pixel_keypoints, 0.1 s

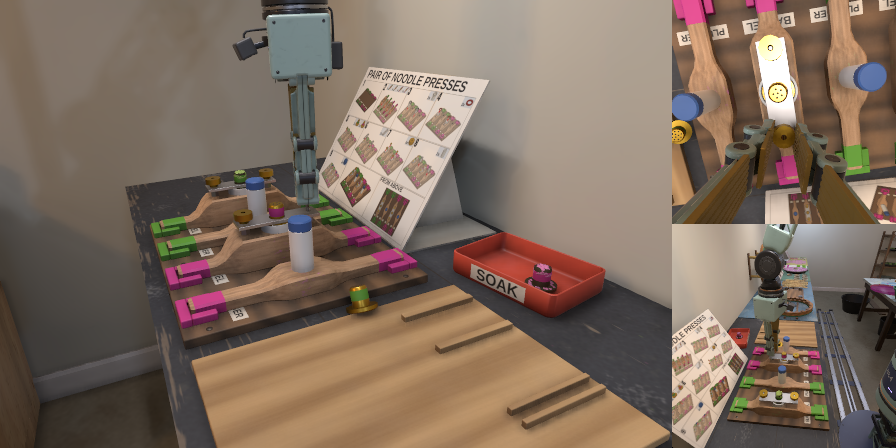R -46 -59 738, 4 93 37, -14 -36 92, 25. Camera 329, -3 -93 -37

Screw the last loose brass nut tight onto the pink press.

R464330504470453509468442498
